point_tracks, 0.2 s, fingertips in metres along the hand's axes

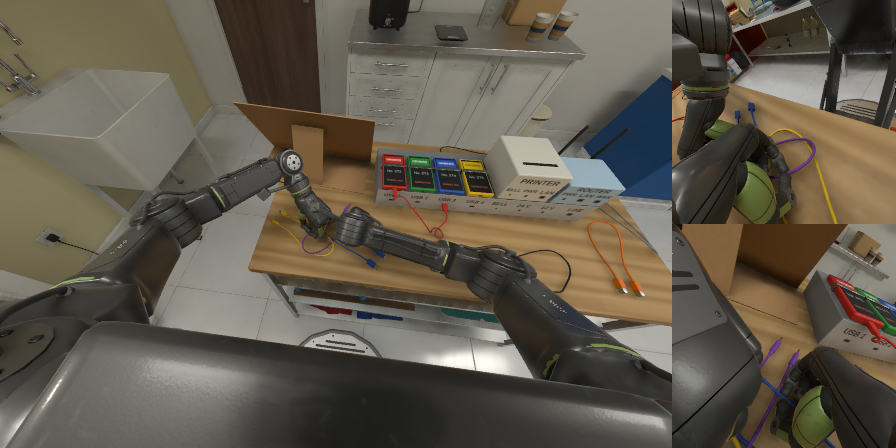R 40 19 713, -17 47 87, 48 -73 48, 0, tips 17 33 106, 19 50 107, 7 43 75, -10 40 66, -21 39 59. L -73 34 682, -11 66 75, -79 -51 33, 0, tips 18 -36 106, 20 -48 108, 7 -45 64, -10 -43 57, -22 -41 52. Base. Head 7 57. Camera 603, 0 -55 -84
0: (356.9, 209.4, 0.609)
1: (346.0, 231.3, 0.709)
2: (348.8, 226.7, 0.718)
3 thumb: (0.017, 0.033, 0.106)
4 index: (0.019, 0.050, 0.107)
5 middle: (0.007, 0.043, 0.075)
6 ring: (-0.010, 0.040, 0.066)
7 little: (-0.021, 0.039, 0.059)
10: (312.5, 206.2, 0.593)
11: (308.7, 232.6, 0.686)
12: (313.6, 236.0, 0.679)
13 thumb: (0.018, -0.036, 0.106)
14 index: (0.020, -0.048, 0.108)
15 middle: (0.007, -0.045, 0.064)
16 ring: (-0.010, -0.043, 0.057)
17 little: (-0.022, -0.041, 0.052)
base: (0.000, 0.000, 0.000)
head: (0.122, 0.991)

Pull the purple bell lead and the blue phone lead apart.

0: (356.8, 210.3, 0.611)
1: (346.0, 232.2, 0.710)
2: (348.8, 227.5, 0.720)
3 thumb: (0.018, 0.041, 0.103)
4 index: (0.021, 0.043, 0.103)
5 middle: (0.007, 0.043, 0.072)
6 ring: (-0.010, 0.040, 0.063)
7 little: (-0.020, 0.040, 0.057)
10: (312.4, 206.1, 0.593)
11: (308.6, 232.5, 0.686)
12: (313.6, 236.0, 0.679)
13 thumb: (0.018, -0.040, 0.104)
14 index: (0.021, -0.043, 0.104)
16 ring: (-0.011, -0.042, 0.056)
17 little: (-0.021, -0.041, 0.052)
